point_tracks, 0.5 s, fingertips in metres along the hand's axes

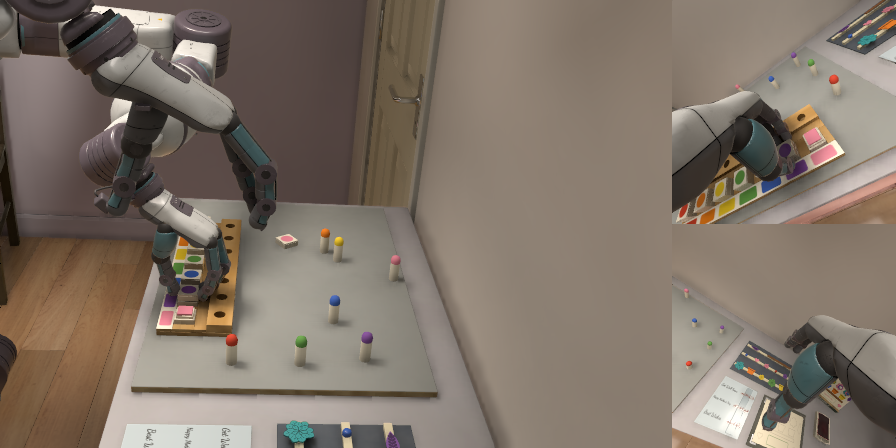R -152 -22 774, -8 89 44, 99 4 10, 119, tips 21 -14 152, 30 130 154, 6 130 155. L -246 105 1263, -7 90 44, -100 -4 -8, 28, tips 21 -32 153, 34 -80 154, 9 -80 154. Base. Camera 722, 8 -89 -44
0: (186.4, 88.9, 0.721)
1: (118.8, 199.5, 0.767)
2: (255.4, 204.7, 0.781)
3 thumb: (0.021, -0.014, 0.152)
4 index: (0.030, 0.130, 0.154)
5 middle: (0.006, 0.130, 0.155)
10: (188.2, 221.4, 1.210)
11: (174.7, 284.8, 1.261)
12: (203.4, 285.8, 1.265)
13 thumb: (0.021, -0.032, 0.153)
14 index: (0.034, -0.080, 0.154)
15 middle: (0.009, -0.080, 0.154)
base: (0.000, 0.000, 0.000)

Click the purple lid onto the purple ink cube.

0: (186.9, 89.0, 0.722)
1: (119.4, 199.6, 0.768)
2: (255.9, 204.7, 0.781)
10: (188.4, 230.1, 1.218)
11: (180.0, 293.0, 1.269)
12: (198.5, 293.6, 1.272)
13 thumb: (0.028, -0.082, 0.132)
14 index: (0.031, -0.057, 0.146)
15 middle: (0.007, -0.058, 0.144)
